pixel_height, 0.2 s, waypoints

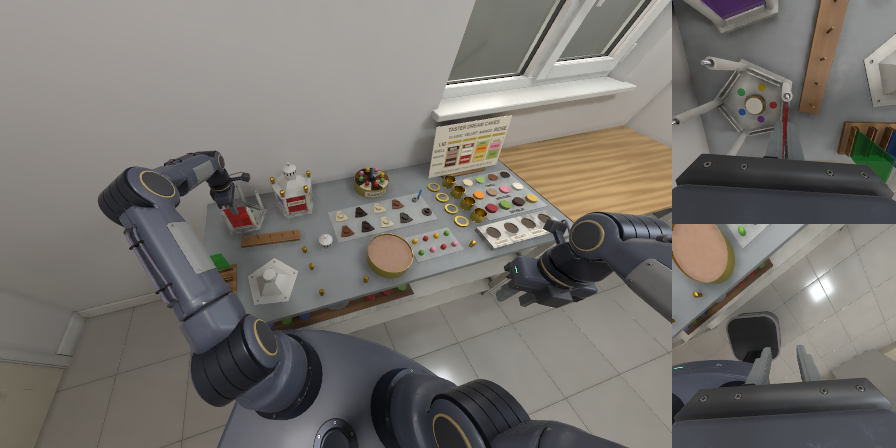R 379 473 170, 0 100 0, 97 0 -24, 35. L -392 652 576, 0 100 0, 21 0 -98, 3. Base. Head 14 52. Camera 787, 0 79 62, 100 0 0

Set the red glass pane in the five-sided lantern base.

R512297314 L235211128500500501497 B500500500
